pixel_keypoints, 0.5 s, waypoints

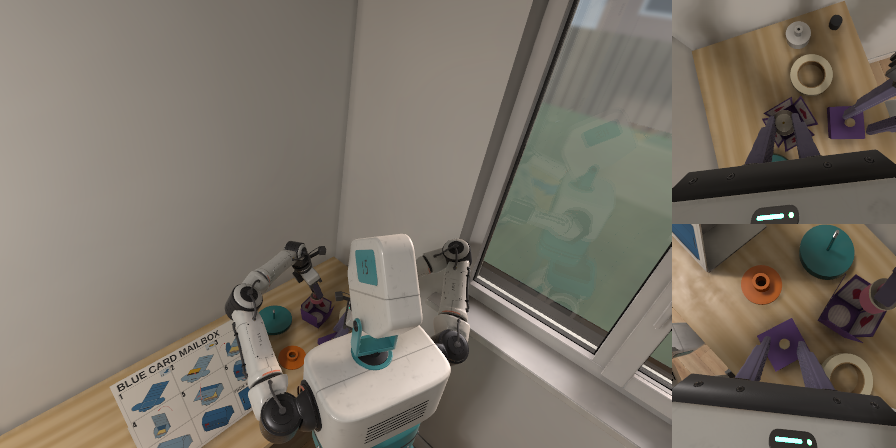R 0 401 1424, -43 70 56, 15 -56 81, 50. L -73 259 1506, 24 65 72, 56 51 -66, 30. Base. Camera 1218, 7 -82 -57

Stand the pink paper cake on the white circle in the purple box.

R514636500 L472578501483609504479598499 B500500500
